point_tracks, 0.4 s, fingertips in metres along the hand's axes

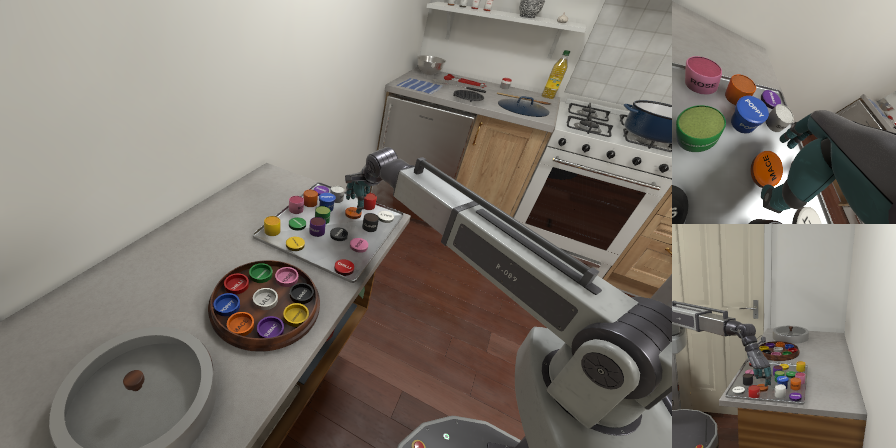R 60 -70 1195, -9 80 60, -30 -59 75, 64, tips 15 8 122, 23 87 123, 6 87 123, -8 31 78, -18 32 70. Camera 1565, 9 -80 -60
0: (358.2, 168.4, 1.124)
1: (358.1, 208.7, 1.163)
2: (349.4, 194.4, 1.227)
3 thumb: (0.015, 0.008, 0.122)
4 index: (0.023, 0.087, 0.123)
5 middle: (0.006, 0.087, 0.123)
6 ring: (-0.008, 0.031, 0.078)
7 little: (-0.018, 0.032, 0.070)

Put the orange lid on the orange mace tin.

0: (357.0, 177.4, 1.142)
1: (357.0, 216.7, 1.182)
2: (348.4, 202.2, 1.245)
6 ring: (-0.009, 0.031, 0.077)
7 little: (-0.018, 0.033, 0.070)
